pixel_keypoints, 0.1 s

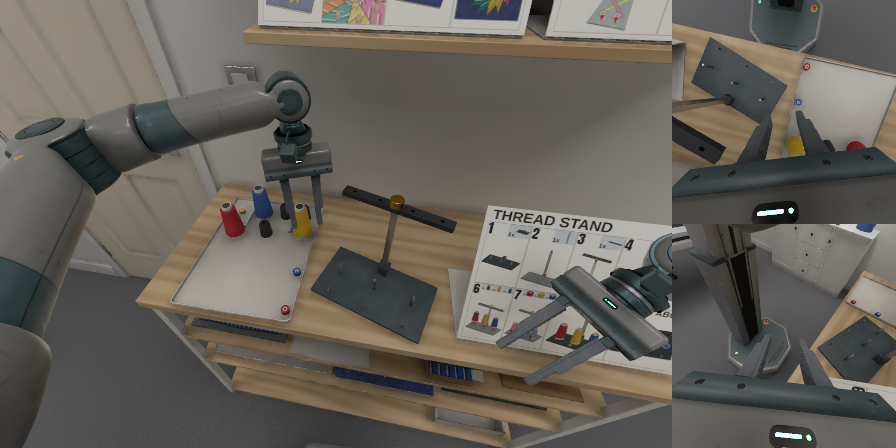R 296 220 457, -72 65 26, -36 -66 66, 49. L -66 -10 631, 6 79 61, -98 16 -10, 45. Base. Head 6 45. Camera 626, 0 -70 -71

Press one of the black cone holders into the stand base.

R750639500 L457405600452478581480467595 B500500500
